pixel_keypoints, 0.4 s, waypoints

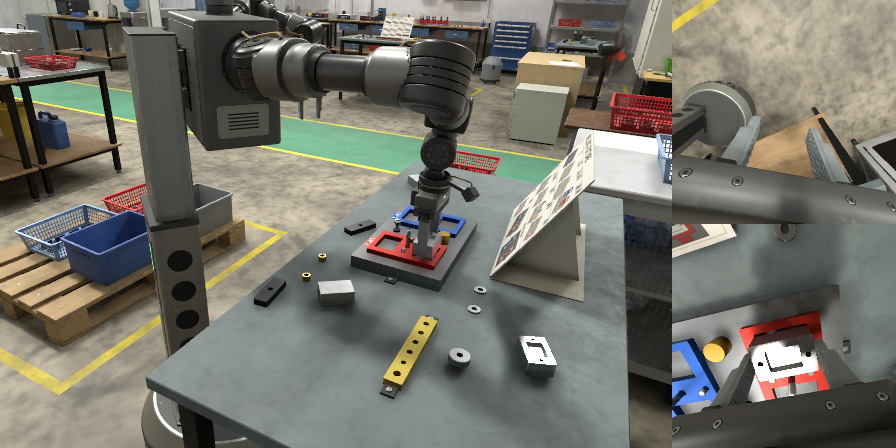R 206 33 1083, -3 90 44, -46 38 -80, 69. L -97 -402 1788, -3 90 44, 92 -14 36, 55. Base. Camera 1422, 3 -90 -44

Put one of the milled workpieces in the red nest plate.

R596452505595516501584537509 L473287500 B500500500
